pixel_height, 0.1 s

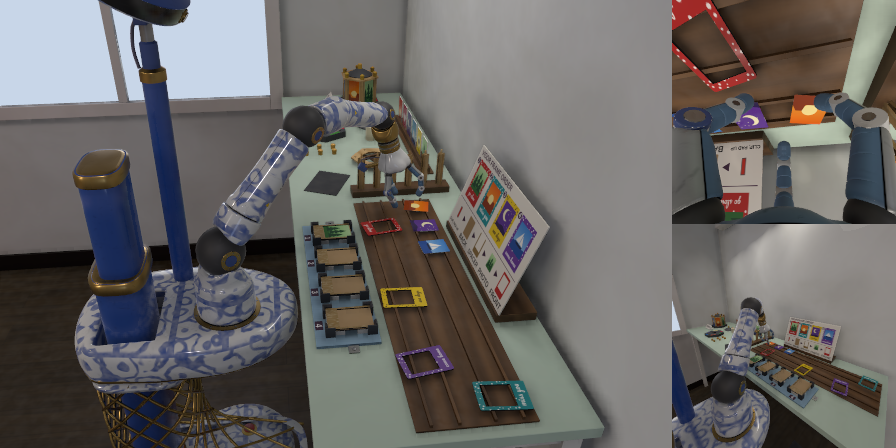R 191 823 1511, 28 96 -3, 55 -13 83, 75, tips 0 -46 146, 39 23 146, -39 23 146. Base. Camera 895, 0 52 85, 100 0 0

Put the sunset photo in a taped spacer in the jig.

R415191067500505496501t500500500i500500500m499500500 B500500500
